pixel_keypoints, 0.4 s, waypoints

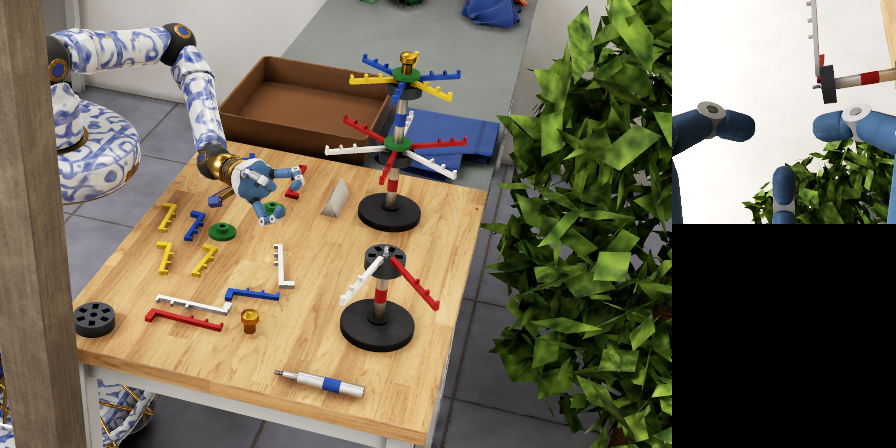R -97 -53 1797, 62 30 -72, 58 45 68, 45, tips 0 -31 132, 27 15 132, -26 15 133. Base. Camera 1132, 7 -83 -55

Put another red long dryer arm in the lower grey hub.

R422383550426413551452423541t500500500i500500500m500500500 B500500500
